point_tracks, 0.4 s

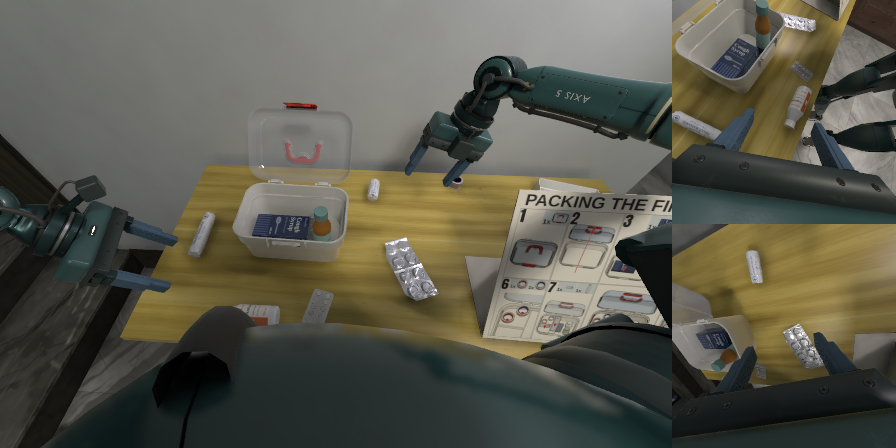R 196 -104 617, -30 60 74, 95 24 20, 80. L -282 62 483, 65 37 67, 21 76 -62, 80. Base. Head -19 51. Camera 1349, 0 -63 -78
0: (464.0, 124.8, 0.528)
1: (406.7, 166.8, 0.607)
2: (449.0, 179.6, 0.627)
10: (73.3, 235.6, 0.403)
11: (158.7, 287.5, 0.452)
12: (168.1, 236.8, 0.514)
base: (0.000, 0.000, 0.000)
head: (-0.334, 0.894)

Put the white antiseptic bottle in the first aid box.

0: (490.4, 123.0, 0.533)
1: (431.8, 167.7, 0.609)
2: (468.9, 169.7, 0.645)
10: (82.6, 246.8, 0.422)
11: (164.8, 289.4, 0.474)
12: (173.2, 252.0, 0.520)
